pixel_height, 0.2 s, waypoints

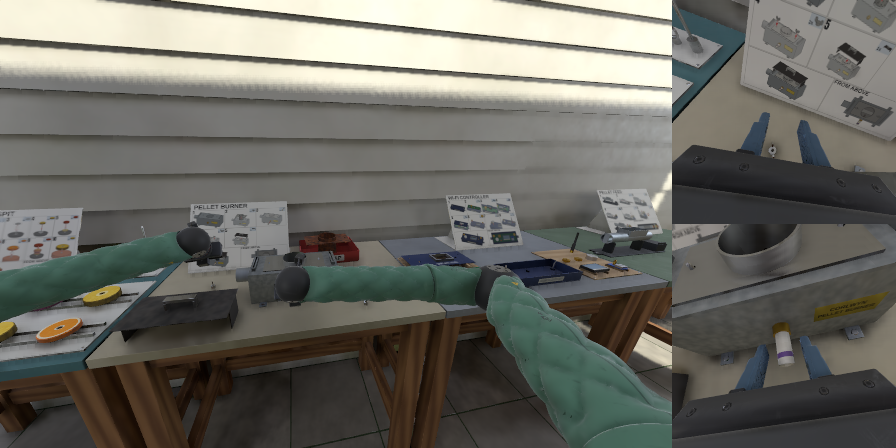R -132 444 630, -14 65 74, 98 0 18, 45. L -465 377 747, -27 62 74, 94 0 35, 40. Base. Camera 492, 0 31 95, 100 0 0

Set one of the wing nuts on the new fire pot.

R295289070502500500500 L209258115500500500500 B500500500
